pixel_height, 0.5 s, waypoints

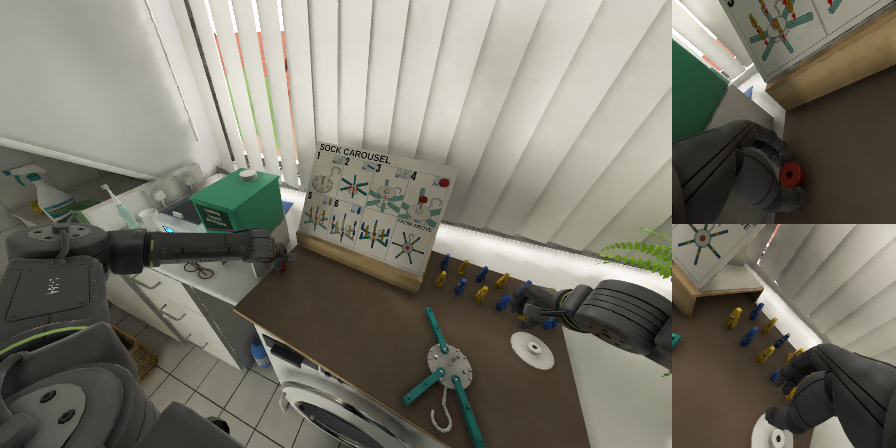R 391 450 251, 0 100 0, 33 0 95, 22, tips 12 22 105, 20 57 105, 6 56 105, -8 34 55, -17 33 50. L -174 544 477, 0 100 0, 2 0 -100, 32, tips 12 -17 105, 20 -62 105, 5 -62 105, -8 -34 56, -18 -33 50. Base. Head 24 38. Camera 573, 0 62 78, 100 0 0

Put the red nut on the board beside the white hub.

R519316124500500500499t500500500i500500500m500500500r500500500l500500500 L281265025500500500475t500493500i500509500m500507500r500500500l500500500 B500500500
